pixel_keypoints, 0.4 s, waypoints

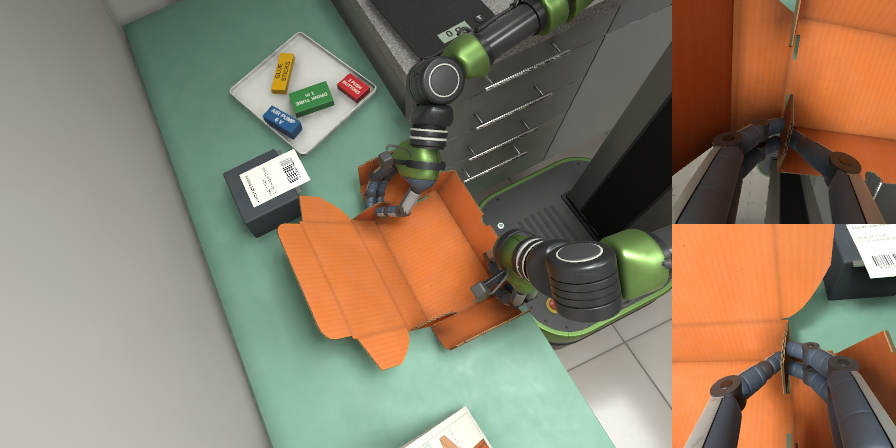R 77 -29 877, -49 62 62, -46 -78 42, 0, tips 0 -5 144, 12 9 146, -12 8 145. L 270 99 802, 7 40 91, -46 -80 38, 0, tips 0 7 144, 12 -5 145, -12 -8 146. Base. Camera 1656, -13 -39 -91

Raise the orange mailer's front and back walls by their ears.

R596406527550479507544466507t500527483i500476487m500480491 L659569503653585503660601502t500475484i500520490m500524487 B500500500
